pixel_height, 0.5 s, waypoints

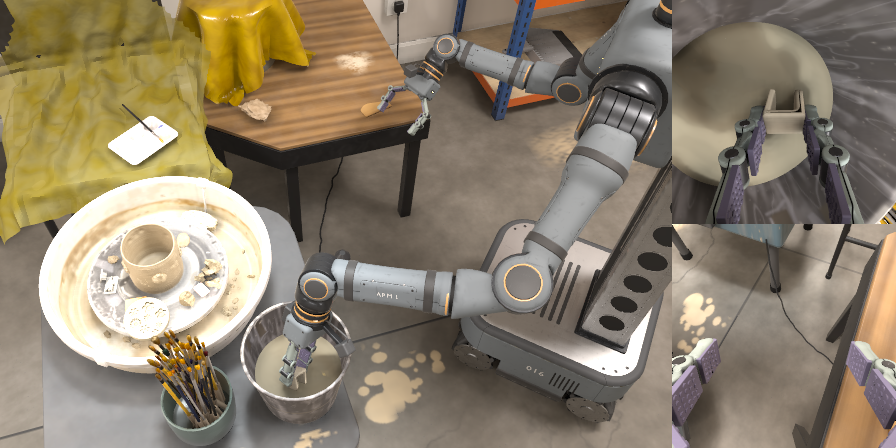R 154 1170 1268, -58 67 -47, -63 1 78, 106. L -78 1118 535, -23 93 -30, -60 -38 -71, 31. Camera 1231, 0 78 62, 100 0 0

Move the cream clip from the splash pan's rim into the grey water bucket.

R394121061500500500500 L294371105500500500526
